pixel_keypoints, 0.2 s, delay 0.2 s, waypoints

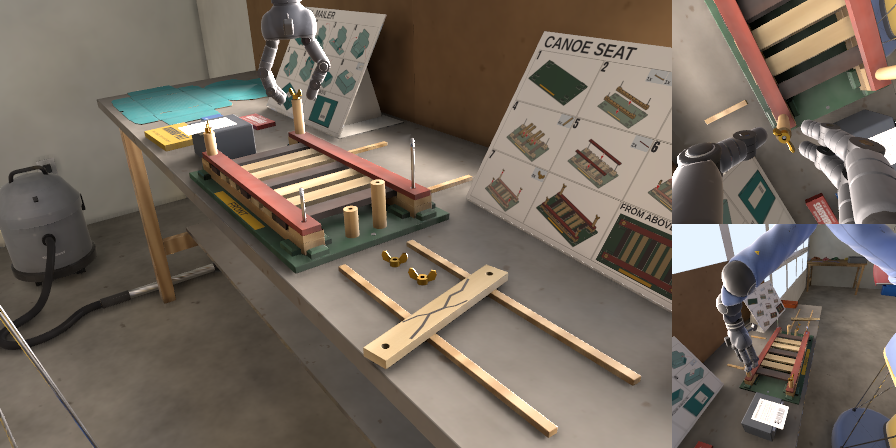R -86 -281 1242, 7 90 43, -100 7 2, 43, tips 0 -33 176, 15 32 178, -15 32 178. Base. Camera 1244, -8 -90 -43

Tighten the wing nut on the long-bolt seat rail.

R453214499467298511450305488t500507500i500492500m500490500 B500500500
